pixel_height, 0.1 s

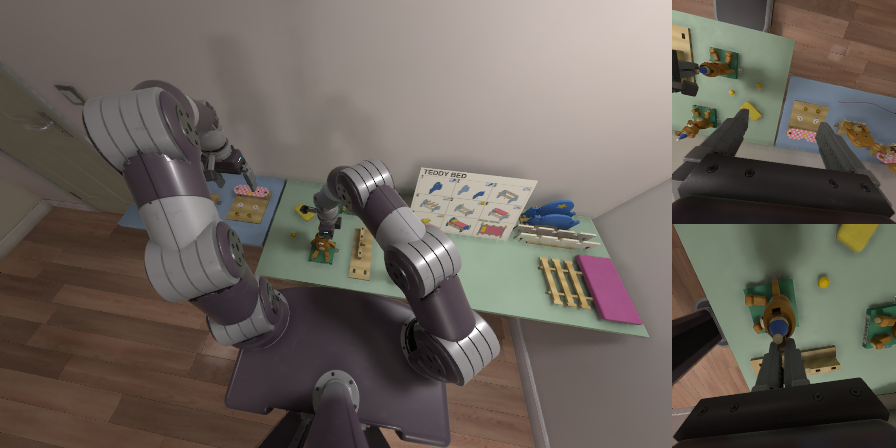R -24 772 408, 2 100 0, 16 0 99, 9. L -304 533 456, 0 100 0, -99 0 14, 94. Base. Camera 916, 0 86 51, 100 0 0

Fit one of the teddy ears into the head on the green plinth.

R329234140500500499491 L236183383500500500500 B500500500
